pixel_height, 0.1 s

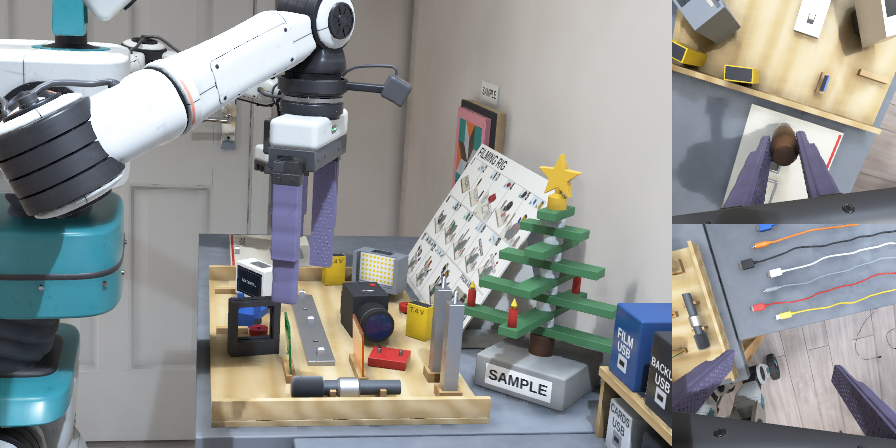R -19 283 947, 0 100 0, -24 0 -97, 128. L -70 442 1745, 0 100 0, -83 0 -55, 33. Base. Camera 535, 1 24 97, 100 -5 0

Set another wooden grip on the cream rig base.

R303271253 L287232090500500500485 B500500500
